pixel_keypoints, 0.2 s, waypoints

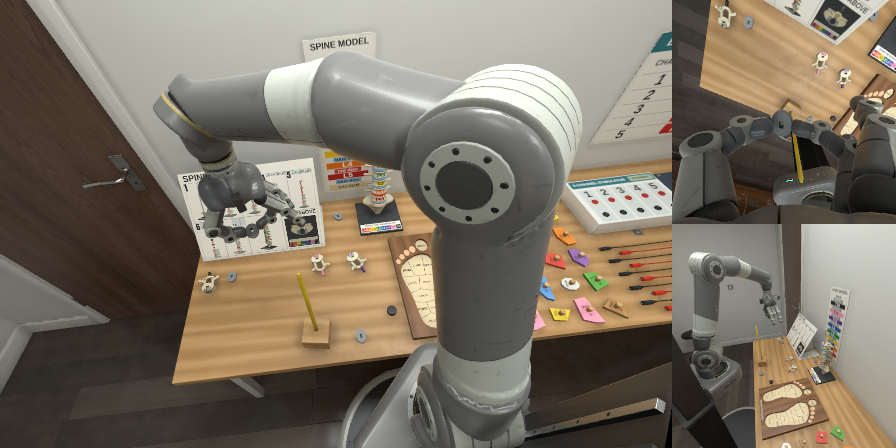R -177 12 655, 9 63 77, 88 -41 23, 21, tips 0 -25 158, 30 94 176, 0 19 160, -30 98 175. Base. Camera 858, -8 -63 -77

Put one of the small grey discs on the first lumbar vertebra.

R403396523416462527428460512t500505498i500501500m500495498r500500500 B500500500
